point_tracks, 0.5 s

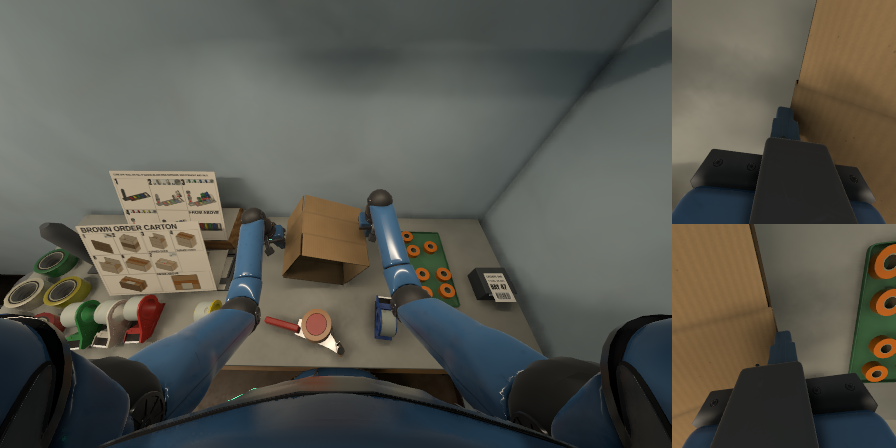R 126 36 904, -6 49 87, 100 -1 7, 0. L -223 87 936, 23 47 85, 97 -19 -16, 0. Base. Head 0 52. Camera 905, 0 -62 -79
0: (372.3, 216.7, 0.800)
1: (363.8, 232.0, 0.903)
2: (368.7, 232.0, 0.905)
10: (267.6, 231.2, 0.834)
11: (283.8, 243.3, 0.935)
12: (279.3, 244.2, 0.938)
base: (0.000, 0.000, 0.000)
head: (0.000, 0.909)

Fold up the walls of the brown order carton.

0: (361.4, 216.1, 0.796)
1: (348.0, 231.2, 0.893)
2: (352.8, 231.8, 0.898)
10: (269.2, 223.1, 0.800)
11: (295.0, 233.1, 0.884)
12: (291.3, 235.0, 0.893)
